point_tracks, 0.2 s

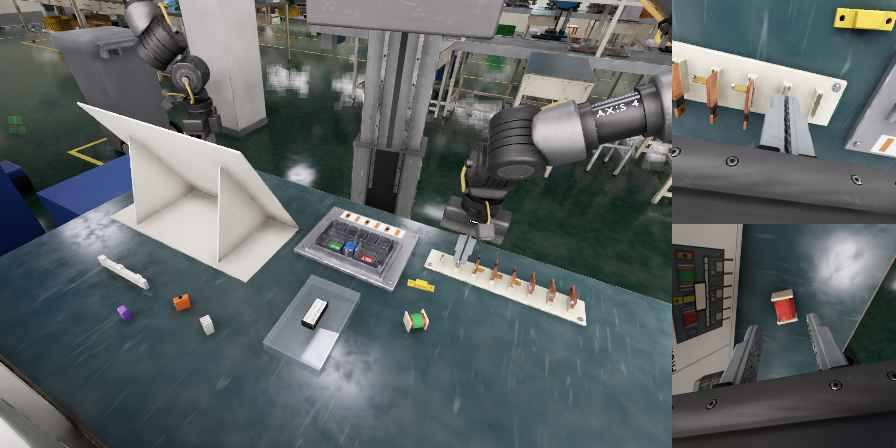R -343 -184 888, -3 78 63, 3 -63 78, 46. L 258 66 673, -3 78 62, -88 -31 35, 2. Base. Camera 502, 3 -78 -62
0: (198.8, 111.4, 0.813)
1: (204.8, 161.1, 0.862)
2: (212.8, 149.8, 0.914)
10: (477.8, 207.9, 0.598)
11: (454.8, 253.2, 0.676)
12: (465.6, 256.9, 0.669)
base: (0.000, 0.000, 0.000)

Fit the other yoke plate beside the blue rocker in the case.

10: (479.5, 203.0, 0.591)
11: (456.6, 249.5, 0.669)
12: (466.6, 252.9, 0.662)
